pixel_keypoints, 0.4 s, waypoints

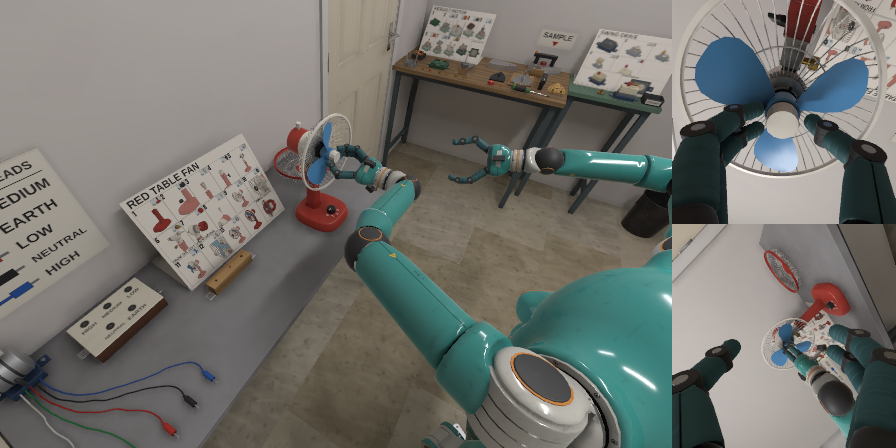R 365 -194 953, -88 -10 46, -8 99 6, 90, tips 0 -54 145, 12 53 146, -12 53 147. L 1 -196 927, -81 -43 40, -58 69 -42, 41, tips 0 30 146, 12 -28 146, -12 -28 147. Base. Camera 796, 2 -70 -71

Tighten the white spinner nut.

R662404499620374499616433500t500500500i500500500m500500500 L534424501497413526502388476t500500500i500501500m500500500 B500500500
